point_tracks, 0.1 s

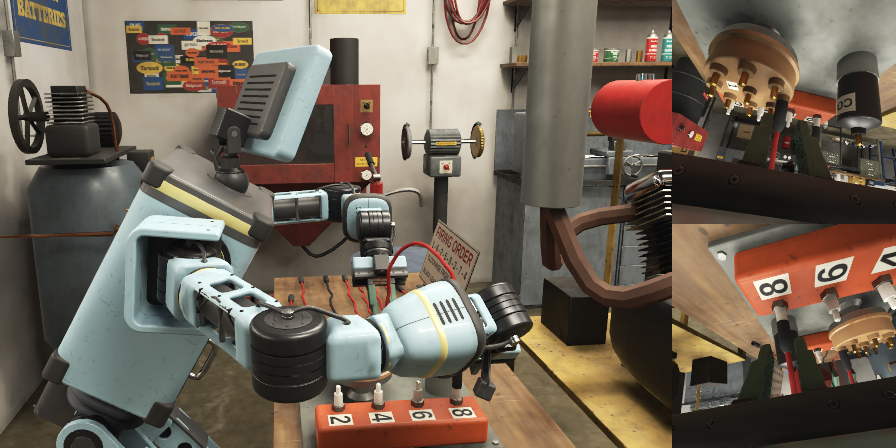R 217 243 1033, -7 55 83, -99 3 -10, 25. L 97 181 1222, 7 85 -52, 100 -2 10, 25. Base. Camera 1407, -1 -98 -22
0: (482.1, 338.3, 0.933)
1: (476.0, 365.7, 1.035)
2: (450.3, 367.0, 1.031)
10: (376.8, 260.6, 1.285)
11: (394.3, 312.9, 1.224)
12: (372.0, 313.8, 1.220)
base: (0.000, 0.000, 0.000)

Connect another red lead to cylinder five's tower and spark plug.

0: (489.6, 320.1, 0.926)
1: (484.5, 355.9, 1.021)
2: (458.5, 357.6, 1.017)
10: (380.3, 251.1, 1.310)
11: (396.5, 304.2, 1.260)
12: (374.8, 304.8, 1.255)
